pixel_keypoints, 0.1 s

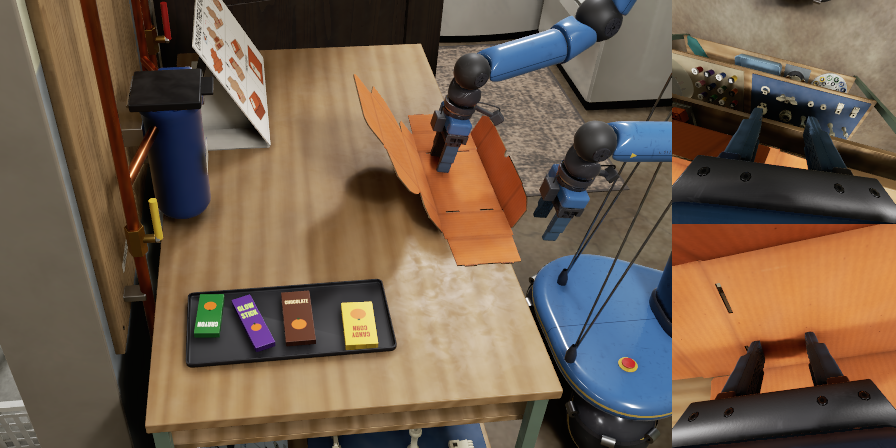R 235 -146 1762, -21 76 61, 12 64 -76, 51. L 424 -1 1584, -20 66 72, 12 75 -66, 52. Base. Camera 1822, 1 -76 -65

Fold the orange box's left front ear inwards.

R619340505599392506607423503 L722435499704518499694478499 B500500500
